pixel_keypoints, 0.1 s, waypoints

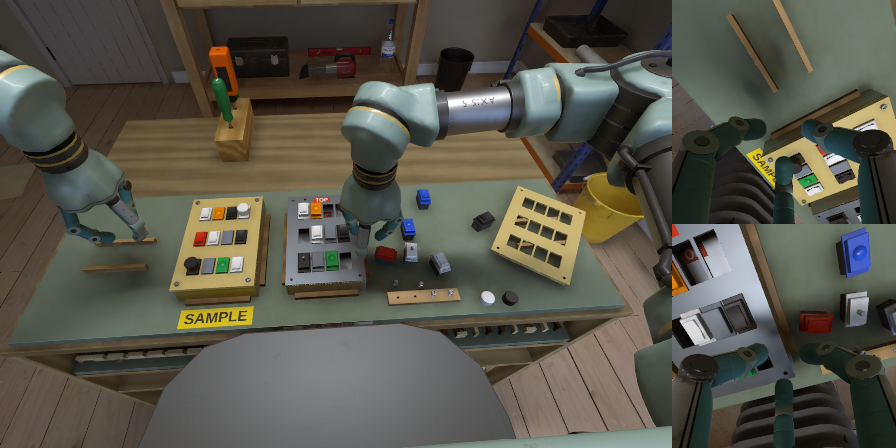R 53 24 569, 0 61 79, 72 55 -43, 34, tips 0 -25 147, 22 12 147, -22 12 147. L -351 6 536, 0 61 79, -6 -79 61, 37, tips 0 27 146, 23 -14 147, -23 -14 147. Base. Head -4 52. Camera 577, 0 -61 -79

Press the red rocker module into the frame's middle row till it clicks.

R543446504522504502550528505t500500500i501500500m500500500 L243426499294486497284523503t500500500i499500500m500500500 B500501500
